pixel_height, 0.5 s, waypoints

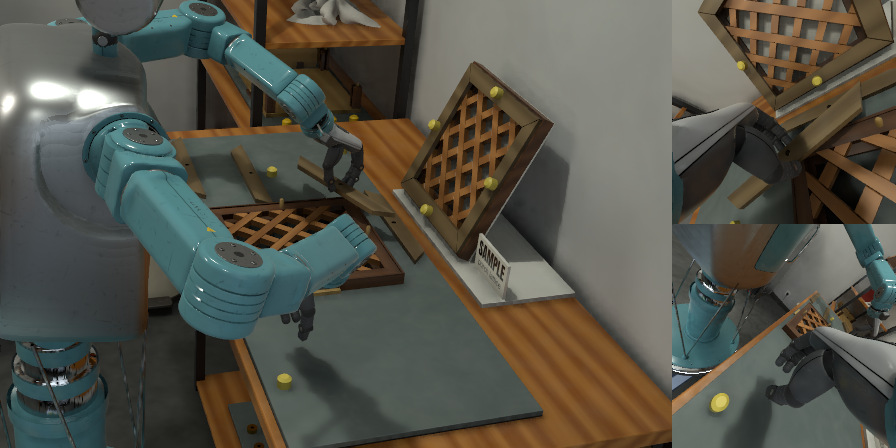R 7 883 1280, 0 100 0, -42 0 91, 32, tips 16 23 124, 24 70 125, 6 70 125. L 77 883 1777, -1 100 1, -77 0 -63, 26, tips 15 -25 124, 21 -66 125, 5 -66 125. Base. Camera 965, 4 48 88, 100 -8 0

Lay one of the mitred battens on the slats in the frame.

R285355069500523500501t500500500i500501500m500501500 L367211079499541500485t501488497i500508498m500505498 B500500500
